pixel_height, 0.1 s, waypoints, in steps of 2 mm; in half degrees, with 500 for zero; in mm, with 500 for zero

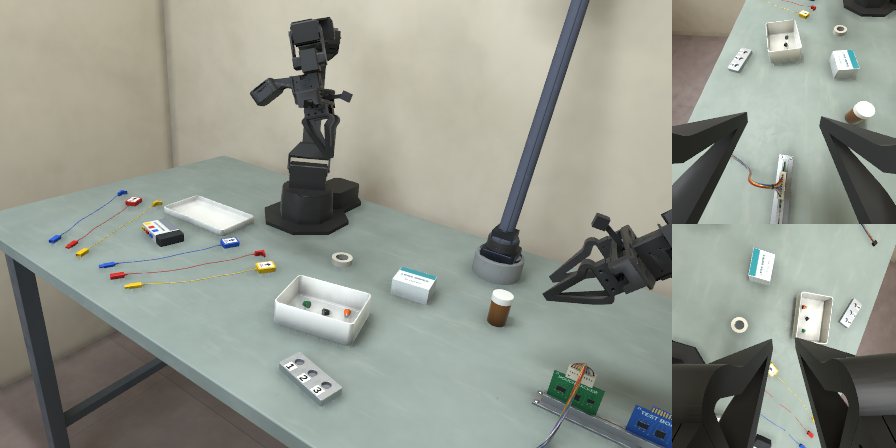R 2 233 827, 24 94 -25, -19 -21 -96, 21. L 316 309 541, -63 72 29, 50 9 86, 66. Camera 1290, 3 41 91, 100 -8 0

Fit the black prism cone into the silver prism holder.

R330173513498435518501 L557285491500500500500
